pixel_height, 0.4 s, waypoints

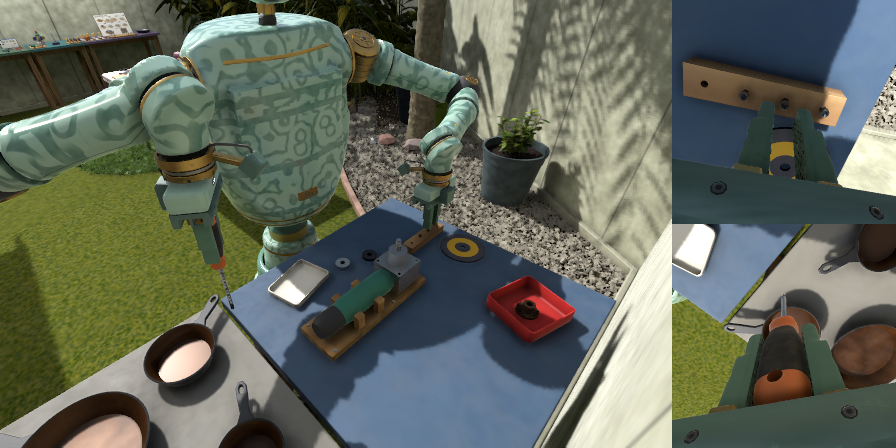R -195 315 392, -2 100 -1, 14 -1 -99, 30. L 219 535 734, 0 100 -1, 73 0 68, 17. Base. Camera 585, -3 58 81, 100 5 0

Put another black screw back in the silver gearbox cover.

R212246271500500500470 L429227033 B500500500
